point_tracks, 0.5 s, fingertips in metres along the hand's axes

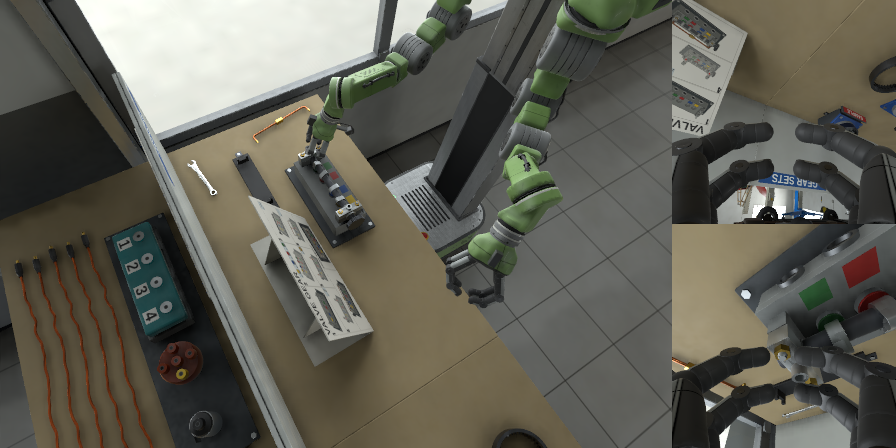R -76 -248 1249, -38 42 83, -2 89 -46, 19, tips 19 -19 131, 18 17 131, -18 16 130, -18 -16 130. L 270 152 821, -40 82 40, 86 49 -14, 17, tips 19 17 131, 18 -17 131, -18 -16 130, -18 17 131. Base. Camera 1119, 3 -46 -89
0: (324.5, 122.9, 1.150)
1: (311.7, 141.6, 1.258)
2: (311.1, 151.2, 1.240)
3 thumb: (0.019, -0.019, 0.131)
4 index: (0.018, 0.017, 0.131)
5 middle: (-0.018, 0.016, 0.130)
6 ring: (-0.018, -0.016, 0.130)
10: (493.3, 249.8, 0.773)
11: (469.5, 299.1, 0.819)
12: (453.6, 290.1, 0.824)
13 thumb: (0.019, 0.017, 0.131)
14 index: (0.018, -0.017, 0.131)
15 middle: (-0.018, -0.016, 0.130)
16 ring: (-0.018, 0.017, 0.131)
base: (0.000, 0.000, 0.000)

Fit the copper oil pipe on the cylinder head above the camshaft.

0: (324.5, 122.1, 1.146)
1: (311.7, 141.2, 1.254)
2: (311.1, 150.3, 1.237)
3 thumb: (0.019, -0.017, 0.131)
4 index: (0.018, 0.016, 0.131)
5 middle: (-0.018, 0.017, 0.131)
10: (493.4, 249.7, 0.773)
11: (469.7, 299.0, 0.819)
12: (453.5, 290.0, 0.824)
13 thumb: (0.019, 0.016, 0.131)
15 middle: (-0.018, -0.016, 0.131)
16 ring: (-0.018, 0.016, 0.131)
